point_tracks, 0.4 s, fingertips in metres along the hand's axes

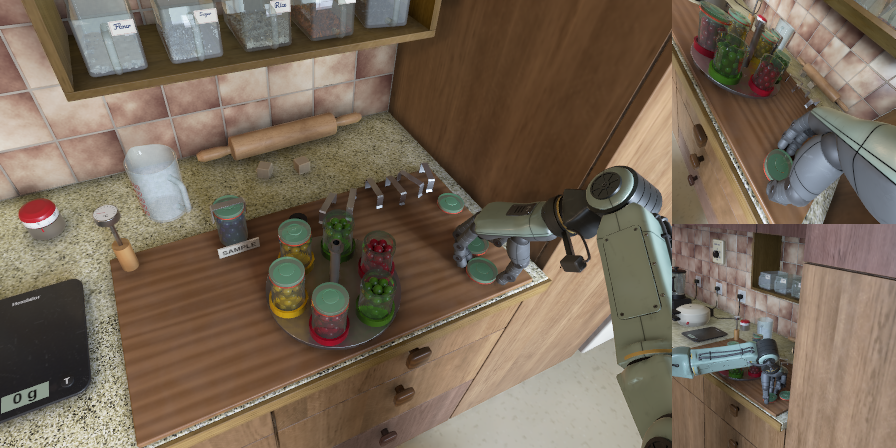R 268 77 795, -4 69 73, -79 -47 40, 53, tips 19 20 149, 30 93 150, 8 93 150, -13 48 80. Base. Camera 654, 4 -69 -73
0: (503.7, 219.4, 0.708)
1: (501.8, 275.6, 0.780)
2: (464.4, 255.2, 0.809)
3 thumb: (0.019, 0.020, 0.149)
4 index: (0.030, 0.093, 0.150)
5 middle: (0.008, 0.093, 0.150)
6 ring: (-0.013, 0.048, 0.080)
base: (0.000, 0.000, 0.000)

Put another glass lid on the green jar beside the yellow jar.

0: (503.3, 220.0, 0.709)
1: (496.4, 273.3, 0.785)
2: (468.9, 258.2, 0.807)
3 thumb: (0.020, 0.028, 0.148)
4 index: (0.031, 0.088, 0.150)
5 middle: (0.009, 0.089, 0.149)
6 ring: (-0.013, 0.048, 0.077)
